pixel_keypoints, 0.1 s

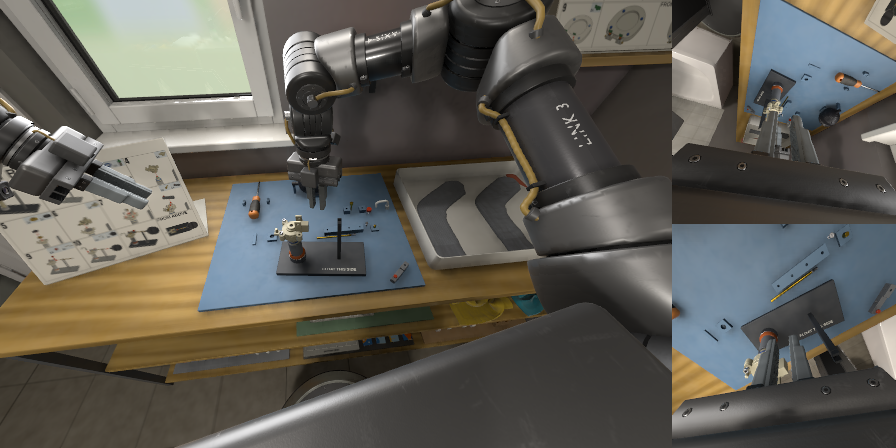R -45 -51 555, 0 71 70, 97 18 -18, 15. L -349 -48 398, 54 42 73, -28 -73 62, 18. Base. Head -16 50. Camera 1399, 0 -65 -76

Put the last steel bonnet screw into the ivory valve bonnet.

R491408543485467542498472536 L202393498 B500500500
